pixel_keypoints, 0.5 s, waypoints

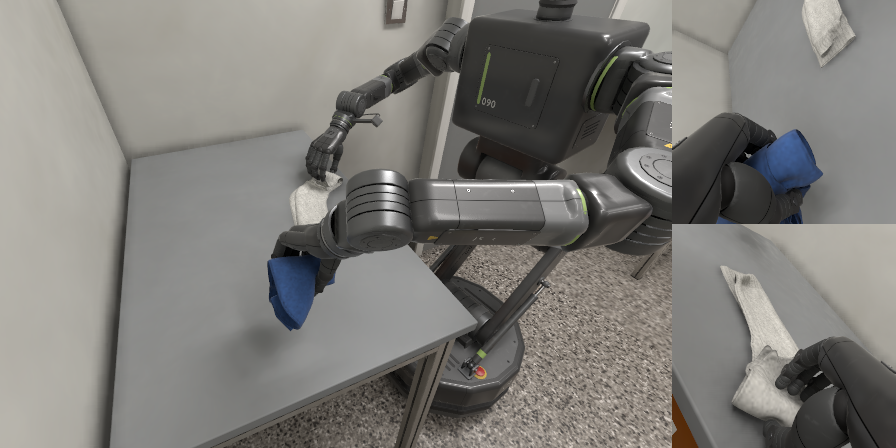R -26 -140 985, -14 89 43, -54 30 -79, 34, tips 15 25 123, 21 72 125, 4 75 125, -13 74 122, -28 76 110. L -45 94 531, -26 84 47, 49 54 -69, 16, tips 15 -32 124, 21 -63 125, 4 -63 125, -12 -58 122, -27 -60 110. Base. Camera 707, 0 -78 -62

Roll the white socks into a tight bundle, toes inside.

R496366504491427483487429509t502529491i499478495m500484497r500488500l500488500 L489491500474597503467578497t500499500i500500500m500500500r500500500l500499500 B500500500
